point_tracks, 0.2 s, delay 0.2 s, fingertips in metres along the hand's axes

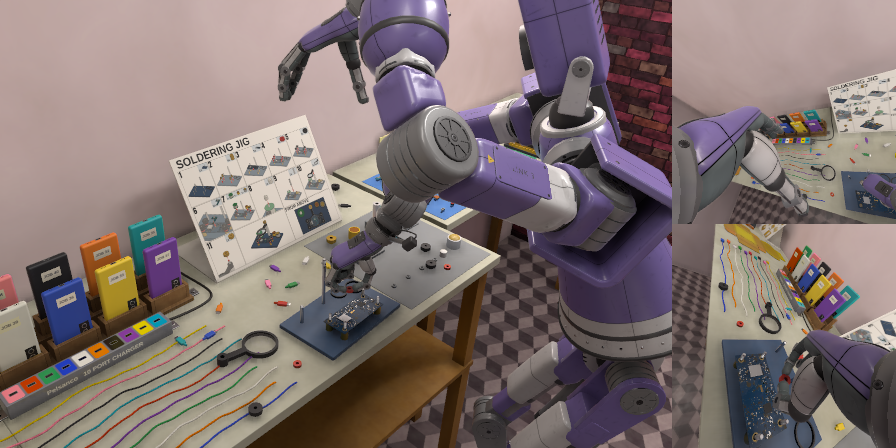R 27 143 1318, -2 85 52, -99 4 -11, 4, tips 18 33 106, 20 59 108, 6 45 63, -10 42 56. L -16 -206 985, -3 85 52, 98 12 -15, 96, tips 15 12 123, 21 -106 124, 4 -106 125, -13 -107 122. Base. Camera 877, 3 -85 -52
0: (350.0, 243.1, 1.256)
1: (353.5, 290.6, 1.320)
2: (342.3, 291.2, 1.317)
3 thumb: (0.018, 0.033, 0.106)
4 index: (0.020, 0.059, 0.108)
5 middle: (0.006, 0.045, 0.063)
6 ring: (-0.010, 0.042, 0.056)
10: (326.0, 13.3, 0.922)
11: (361.1, 95.2, 0.976)
12: (288.6, 88.6, 0.993)
13 thumb: (0.015, 0.012, 0.123)
14 index: (0.021, -0.106, 0.124)
15 middle: (0.004, -0.106, 0.125)
16 ring: (-0.013, -0.107, 0.122)
base: (0.000, 0.000, 0.000)

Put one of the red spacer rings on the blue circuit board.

0: (331.1, 260.3, 1.222)
1: (334.8, 308.4, 1.285)
2: (325.1, 309.2, 1.282)
3 thumb: (0.018, 0.042, 0.102)
4 index: (0.021, 0.049, 0.102)
10: (325.9, 13.2, 0.922)
11: (360.9, 95.1, 0.976)
12: (288.5, 88.5, 0.993)
